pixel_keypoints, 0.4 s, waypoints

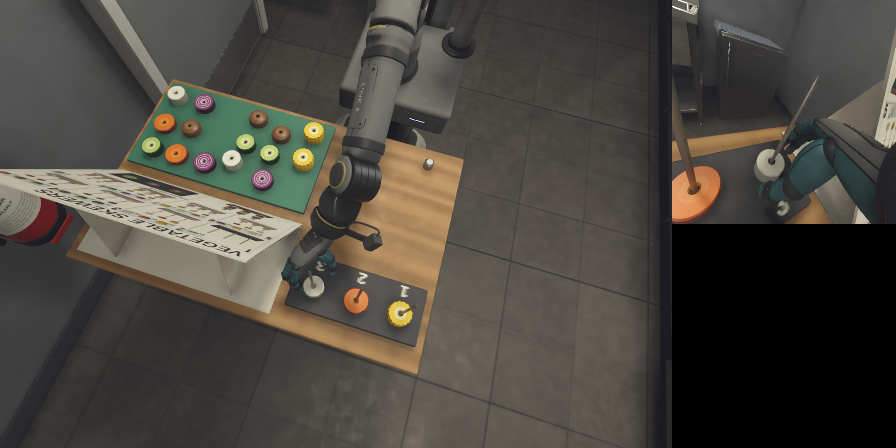R -39 100 637, 14 65 75, -93 35 -14, 52, tips 13 7 105, 18 71 105, 3 72 106. Base. Camera 690, 1 -34 -94

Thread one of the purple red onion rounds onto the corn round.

R495395554518467540478474549t500497500i500504500m500503500 B500500500
